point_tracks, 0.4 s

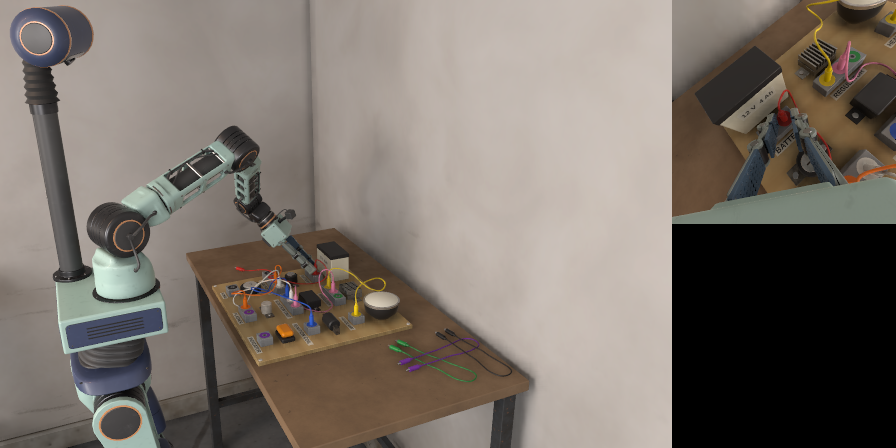R -82 129 1984, 67 72 19, -10 35 -93, 22. Base. Camera 873, -1 -94 -35
0: (282.8, 236.7, 1.961)
1: (309.9, 261.3, 2.004)
2: (307.9, 266.8, 1.964)
base: (0.000, 0.000, 0.000)

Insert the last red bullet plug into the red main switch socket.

0: (279.6, 228.1, 1.952)
1: (306.9, 253.0, 1.995)
2: (304.9, 258.4, 1.955)
